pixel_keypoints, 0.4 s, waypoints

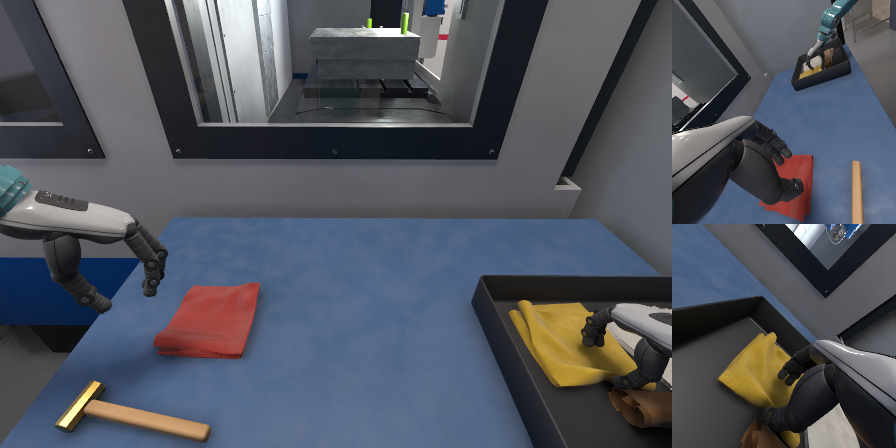R 397 198 460, 0 76 65, 0 -65 76, 45, tips 15 17 124, 21 76 125, 4 77 125. L -250 82 372, 9 89 46, -82 33 -47, 32, tips 15 -23 124, 21 -70 126, 4 -71 125. Base. Head 0 36. Camera 470, 0 -81 -58

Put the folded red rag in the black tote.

R828537414787661423752601432t500500500i500501499m500500500 L243462500266614503312588498t500500500i500500500m500500500 B500500500
